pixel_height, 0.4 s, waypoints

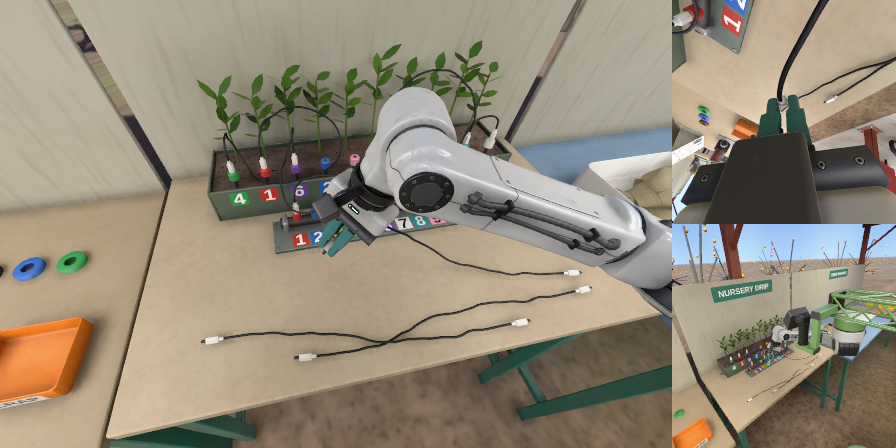R -7 376 274, -41 91 0, 73 33 -59, 11. Base. Head -12 50. Camera 536, 0 77 64, 100 0 0

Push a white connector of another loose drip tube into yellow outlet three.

R339206178535470477489 B500500500
